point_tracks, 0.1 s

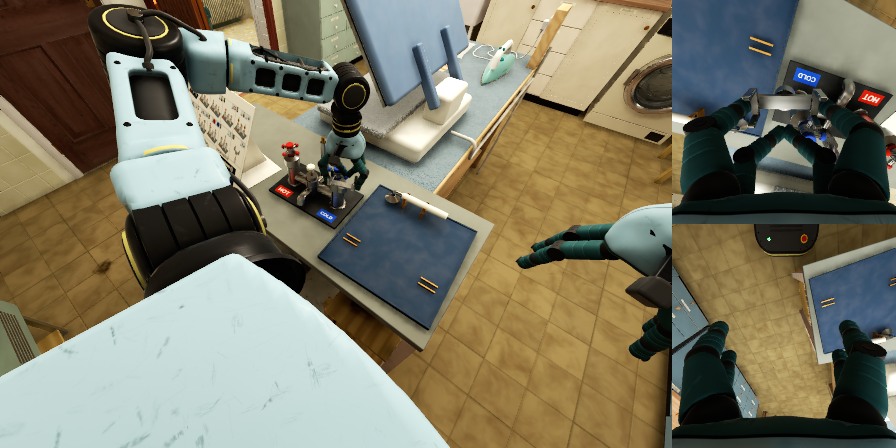R 302 81 313, 0 60 80, -59 -65 48, 112, tips 19 -66 131, 19 66 131, -19 66 131, -19 -66 131. L 23 -118 656, 1 60 80, -94 -26 20, 62, tips 19 40 131, 19 -39 131, -19 -4 131, -19 5 130. Base. Head 54 53. Camera 633, 0 -59 -80
0: (698.3, 235.0, 0.217)
1: (650.8, 338.2, 0.281)
2: (534.0, 252.3, 0.345)
3: (0.019, -0.066, 0.131)
4: (0.019, 0.066, 0.131)
5: (-0.019, 0.066, 0.131)
6: (-0.019, -0.066, 0.131)
10: (345.2, 134.5, 0.560)
11: (328.8, 172.5, 0.664)
12: (359.9, 179.8, 0.647)
13: (0.019, 0.040, 0.131)
14: (0.019, -0.039, 0.131)
15: (-0.019, -0.004, 0.131)
16: (-0.019, 0.005, 0.130)
base: (0.000, 0.000, 0.000)
head: (0.942, 0.933)

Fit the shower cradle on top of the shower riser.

0: (698.3, 235.0, 0.217)
1: (650.7, 338.2, 0.281)
2: (534.0, 252.3, 0.345)
10: (338.1, 107.0, 0.563)
11: (325.6, 148.6, 0.668)
12: (349.9, 155.8, 0.652)
13: (0.019, 0.014, 0.126)
14: (0.019, 0.002, 0.119)
15: (-0.019, 0.029, 0.107)
16: (-0.019, -0.025, 0.108)
